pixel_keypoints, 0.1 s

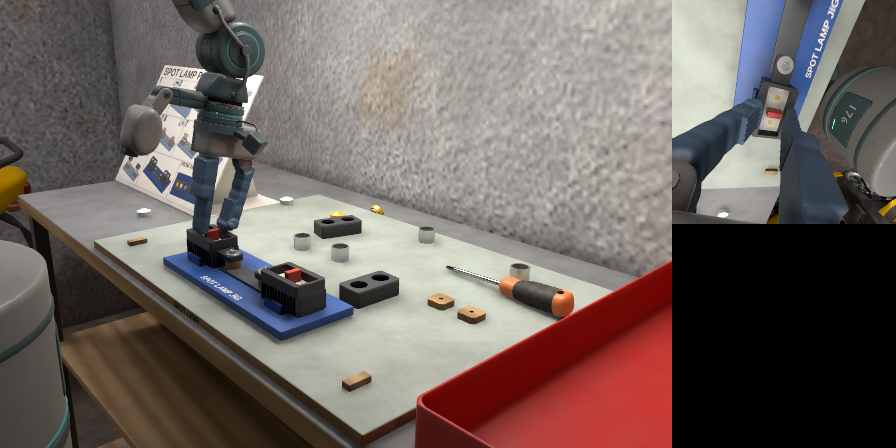R -190 0 917, -18 97 16, -75 -3 -66, 27. Base. Camera 362, 0 -95 -30

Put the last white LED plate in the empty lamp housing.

R381370498382494498353492498 B500500500
